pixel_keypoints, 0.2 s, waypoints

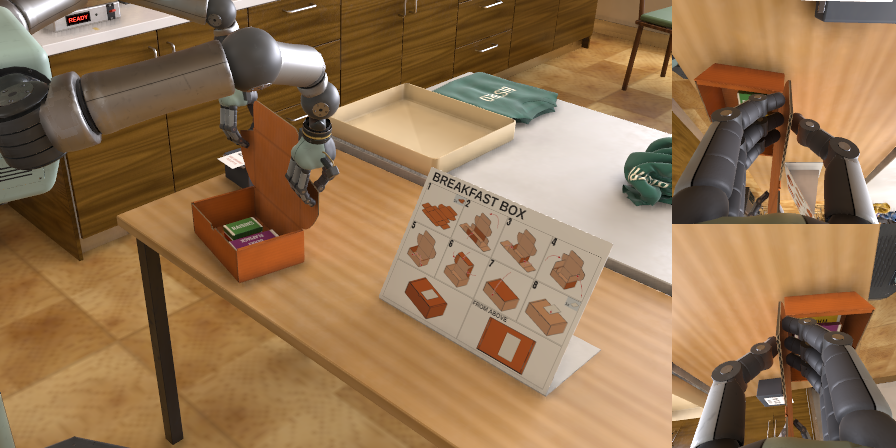R -56 -68 1720, -11 75 65, -85 26 -45, 1, tips 0 -11 145, 23 6 147, 0 8 147, -23 8 147. L -222 -208 1951, 11 93 34, 82 -28 50, 3, tips 0 13 145, 23 -8 147, 0 -7 147, -23 -10 147. Base. Camera 1011, 0 -86 -51

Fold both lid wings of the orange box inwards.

R477384499475451499469452501t500508496i500496497m500497498r500497498 L399299500410371499406374499t500496500i500504500m500504500r500505500 B500500500
